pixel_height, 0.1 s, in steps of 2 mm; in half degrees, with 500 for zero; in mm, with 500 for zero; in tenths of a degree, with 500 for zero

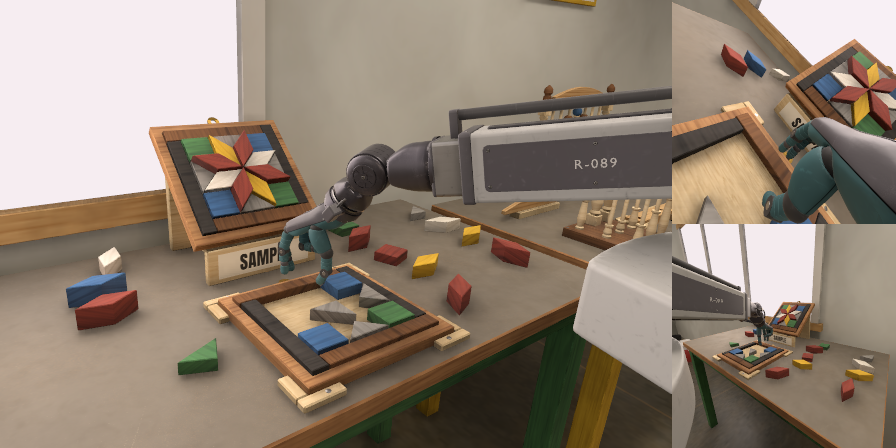R -39 379 799, -2 100 0, -83 -1 55, 56, tips 15 12 122, 24 83 123, 6 83 122, -8 31 78, -18 32 70. Base. Camera 1281, 2 34 94, 100 -5 0

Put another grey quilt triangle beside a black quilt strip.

R304271451500519500499t500500500i500500500m500500500r500500500l500500501 B500500500
